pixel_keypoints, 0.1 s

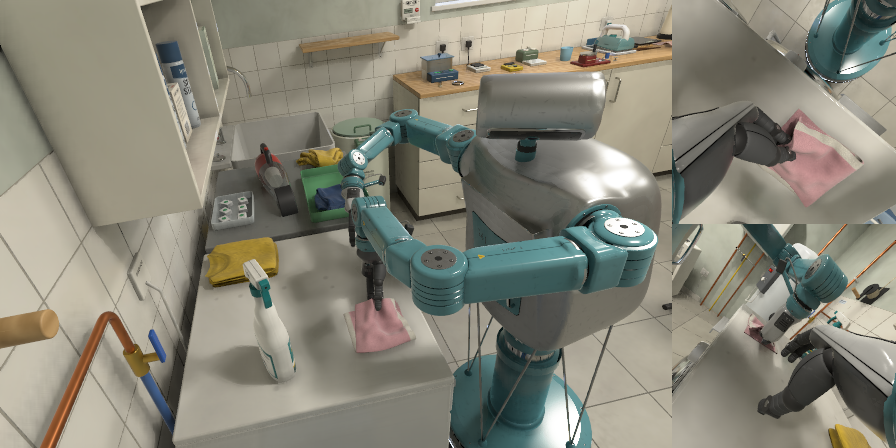R 61 38 1099, 6 98 18, -13 18 -97, 74, tips 15 2 124, 21 91 125, 4 91 125. L 98 189 945, 6 94 -35, 2 -35 -94, 0, tips 14 -41 125, 22 -51 126, 4 -50 125. Base. Camera 1555, -10 -84 -53

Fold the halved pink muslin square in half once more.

R519454500522514503520526496t500499500i500500500m500500500 L536543501t503481493i497514495m501506497 B500500500
